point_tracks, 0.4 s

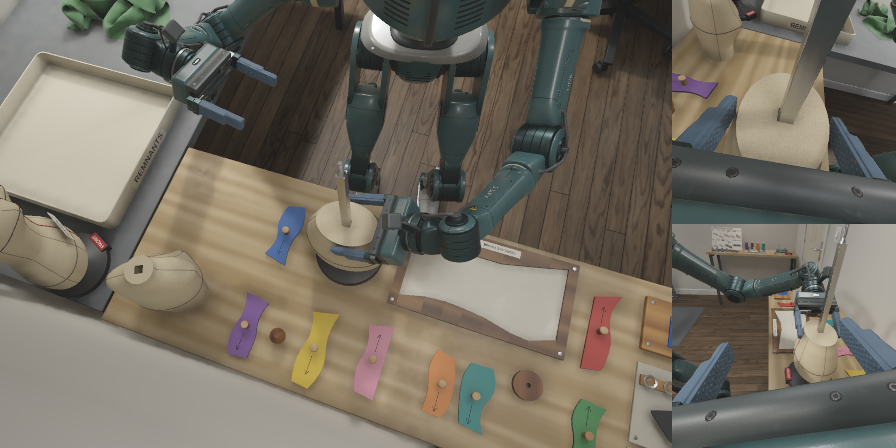R -138 -210 747, 91 42 -3, -37 75 -55, 110. L 22 2 807, -81 -10 58, 32 -90 31, 94. Base. Camera 940, -6 -34 -94
0: (189.0, 69.1, 0.750)
1: (270.1, 76.5, 0.783)
2: (234.0, 122.5, 0.711)
10: (406.6, 230.9, 0.737)
11: (356.6, 196.4, 0.824)
12: (336.9, 252.5, 0.789)
base: (0.000, 0.000, 0.000)

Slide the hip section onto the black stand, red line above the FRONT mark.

0: (166.6, 89.1, 0.750)
1: (242.6, 112.1, 0.774)
2: (205.7, 149.1, 0.727)
10: (408.3, 232.3, 0.735)
11: (359.5, 194.3, 0.825)
12: (337.0, 258.3, 0.785)
